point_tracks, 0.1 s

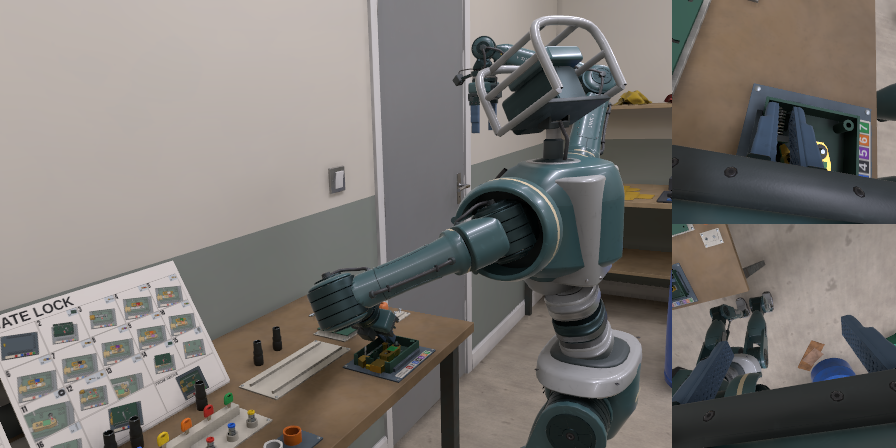R 407 -266 1581, 5 98 21, 58 -20 79, 110. L 126 276 1406, 44 55 71, 82 8 -57, 13. Base. Camera 595, -5 -98 -21
0: (483.1, 81.5, 1.556)
1: (474.0, 128.0, 1.530)
2: (491.7, 124.8, 1.632)
10: (366.6, 314.4, 1.321)
11: (392.2, 337.2, 1.397)
12: (380.7, 334.7, 1.416)
base: (0.000, 0.000, 0.000)

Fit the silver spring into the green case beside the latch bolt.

10: (366.4, 309.7, 1.319)
11: (394.0, 333.2, 1.391)
12: (378.6, 329.9, 1.416)
